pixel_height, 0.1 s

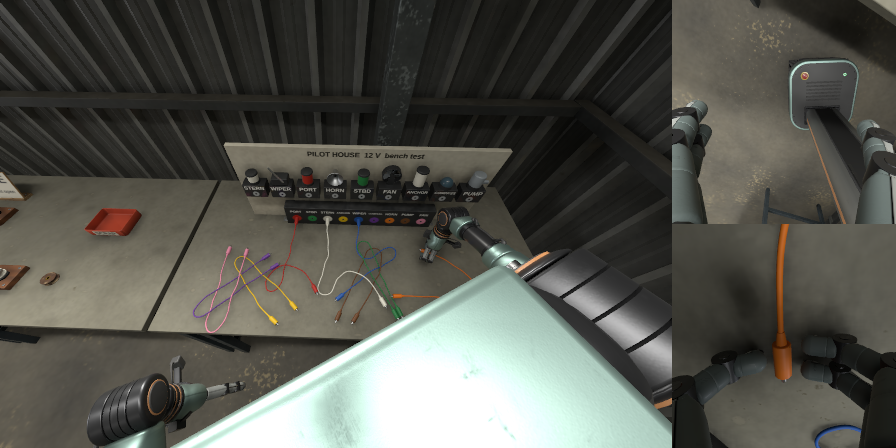R 359 797 447, -5 100 2, -39 0 -92, 27, tips 0 -22 129, 12 21 131, -12 21 131. L -302 667 -19, 1 100 0, 93 -1 36, 126, tips 0 75 145, 12 -74 147, -12 -74 147. Base. Head -26 53. Camera 799, 0 80 60, 100 0 0

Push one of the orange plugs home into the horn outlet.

R424252002500500500494t500504500i500495500m500496500 L206399132 B500500500
